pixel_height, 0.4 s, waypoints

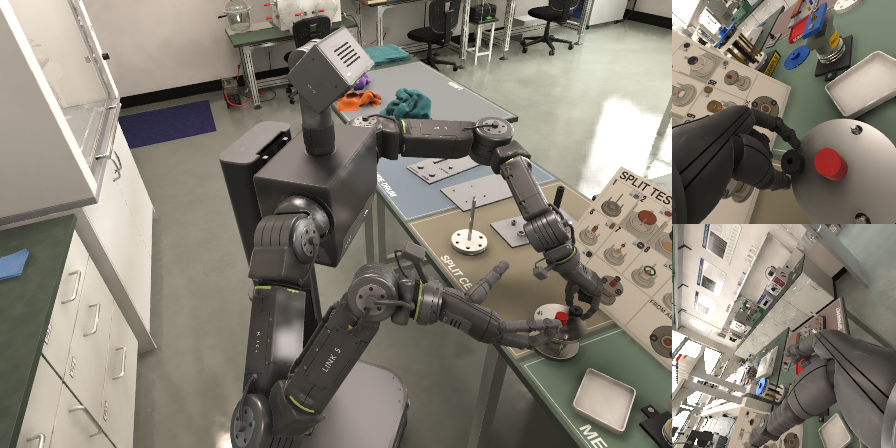R 216 443 404, 91 -5 40, 40 27 -88, 81, tips 13 -10 103, 18 89 104, 3 90 105, -11 90 102, -24 88 86. L 463 759 645, 1 100 0, -88 1 47, 8, tips -2 -25 104, 28 -53 105, 5 -38 58, -8 -35 51, -18 -34 47. Base. Camera 852, -5 60 80, 100 8 0

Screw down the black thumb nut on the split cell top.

R525294409500500500500 L576308093500500500506t516503500i485498500m500500500r500500499l500500500 B500500500
